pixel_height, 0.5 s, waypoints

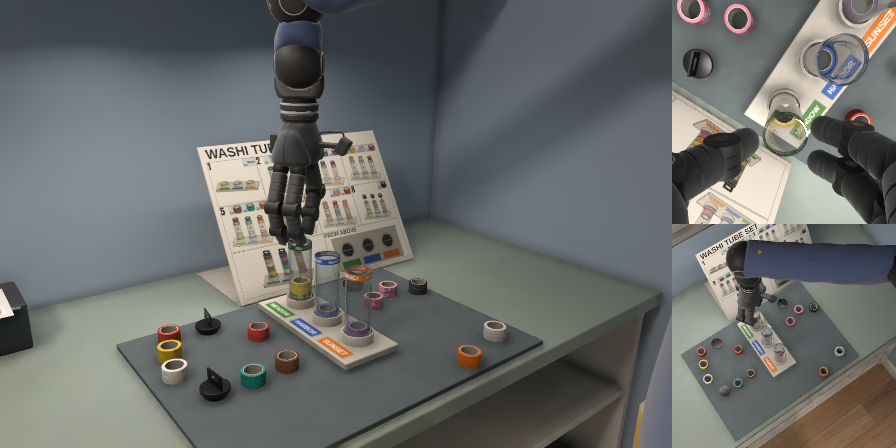R -57 286 906, -1 100 0, -37 0 -93, 40, tips 0 -32 176, 15 30 178, -15 31 178. Base. Camera 442, 0 29 96, 100 -1 0

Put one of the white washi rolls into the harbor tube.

R266236162500501499501t500499500i500500500m500500500 B500501500
